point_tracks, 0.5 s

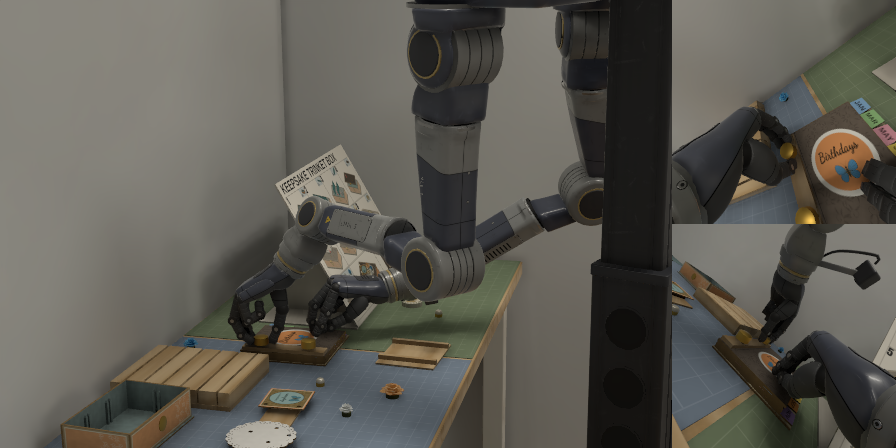R -28 185 1963, -62 79 2, -75 -58 -33, 0, tips 15 49 121, 25 52 126, 7 53 126, -10 41 61, -22 40 56. L -125 189 1897, 2 97 24, 98 2 -20, 23, tips 16 -29 124, 23 -67 126, 6 -66 124, -10 -43 56, -22 -42 51. Base. Camera 678, -2 -97 -24
0: (361.3, 275.1, 1.960)
1: (323.2, 331.9, 1.966)
2: (314.7, 325.7, 1.959)
3: (0.015, 0.049, 0.121)
4: (0.025, 0.052, 0.126)
5: (0.007, 0.053, 0.126)
6: (-0.010, 0.041, 0.061)
7: (-0.022, 0.040, 0.056)
10: (258.4, 266.5, 1.868)
11: (273.5, 335.2, 1.893)
12: (249.2, 334.1, 1.901)
13: (0.016, -0.029, 0.124)
14: (0.023, -0.067, 0.126)
15: (0.006, -0.066, 0.124)
16: (-0.010, -0.043, 0.056)
17: (-0.022, -0.042, 0.051)
base: (0.000, 0.000, 0.000)

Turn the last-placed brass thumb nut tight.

0: (361.2, 279.0, 1.962)
1: (324.1, 336.3, 1.969)
2: (315.4, 330.3, 1.963)
3: (0.016, 0.047, 0.122)
4: (0.023, 0.045, 0.124)
5: (0.006, 0.046, 0.123)
7: (-0.021, 0.040, 0.056)
10: (257.2, 266.1, 1.870)
11: (269.5, 331.0, 1.913)
12: (250.7, 337.4, 1.884)
14: (0.023, -0.067, 0.125)
15: (0.006, -0.065, 0.124)
